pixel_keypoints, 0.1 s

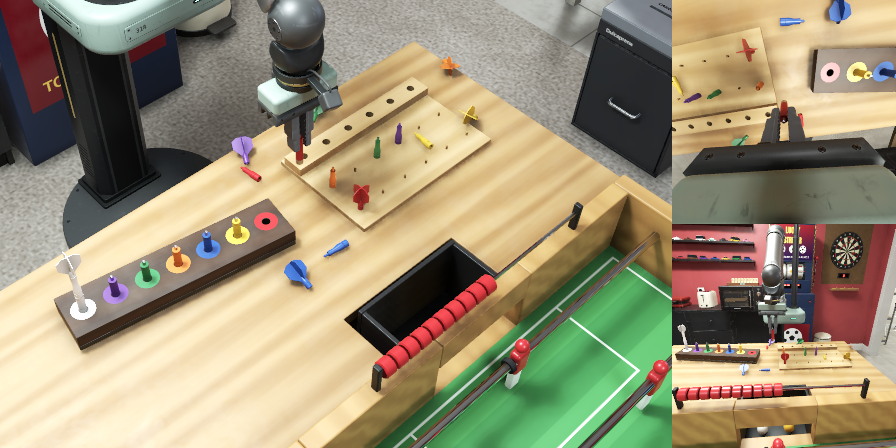R -56 -128 1433, -1 65 76, -79 46 -41, 10. Base. Camera 1130, 1 -65 -76

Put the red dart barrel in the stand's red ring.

R439320477448406477435415480 B500500500
